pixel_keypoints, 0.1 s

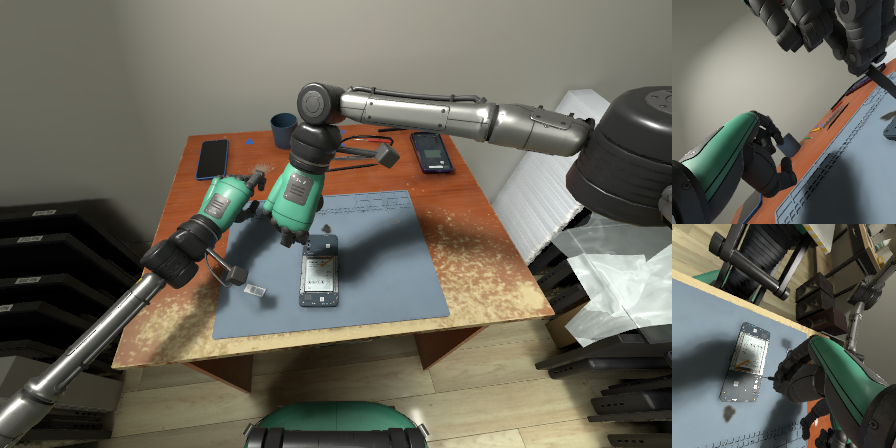R -60 15 500, -11 40 91, -36 83 -41, 0, tips 15 36 125, 21 47 122, 4 52 123, -9 33 67, -19 34 62. L -161 -63 593, 24 -21 95, -37 88 29, 11, tips 17 -29 106, 18 -65 108, 7 -44 74, -10 -40 66, -21 -39 60. Base. Head 0 44. Camera 1258, 0 -60 -80

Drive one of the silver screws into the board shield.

R464465501468505501462519502t499505499i500499499m500498500r500499501l501500500 L389466500422466502426443499t500501500i500500500m500500500r500500500l500500500 B500500500 E500500
